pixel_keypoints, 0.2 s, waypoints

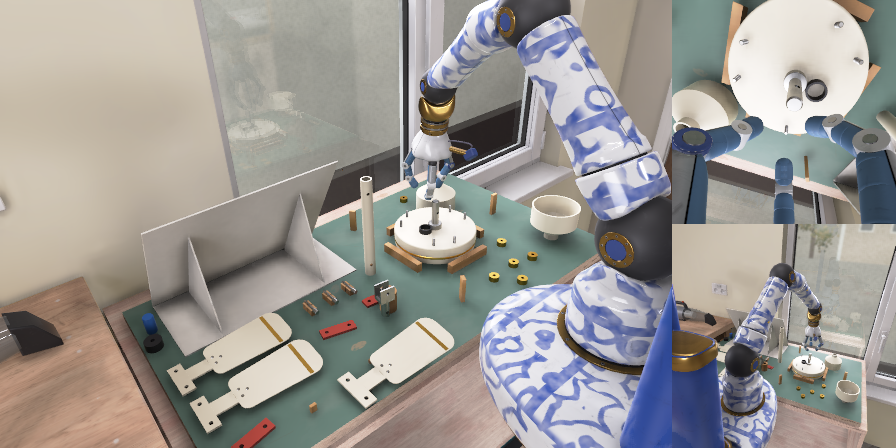R 214 -88 1187, 2 78 63, -89 30 -34, 45, tips 0 -30 146, 26 15 146, -27 15 146. Base. Camera 733, -8 -85 -52

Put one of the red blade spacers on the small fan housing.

R592393460600454463574468459t500500500i499500500m501499500 B500500500
